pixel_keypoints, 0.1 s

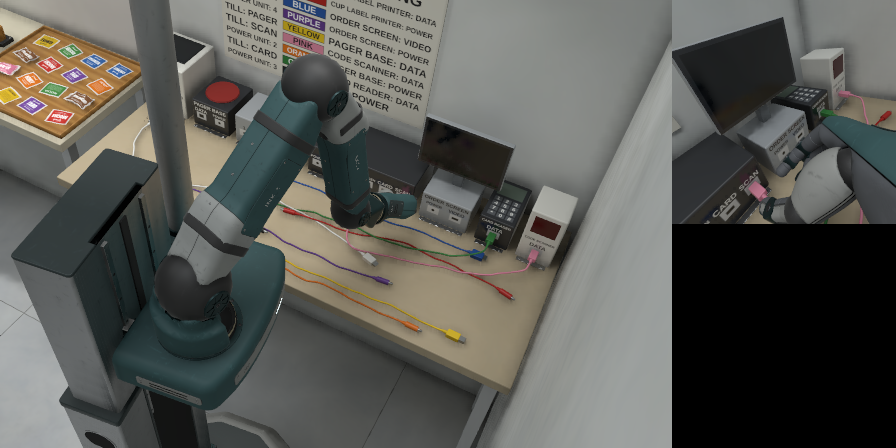R 125 -59 1519, -8 -18 98, 98 19 11, 15, tips 15 25 124, 16 68 125, 6 43 74. Base. Camera 2039, 6 -67 -74

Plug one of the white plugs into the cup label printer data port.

R564470500546455500564461500t500500500i500500500m500499499 B500500555
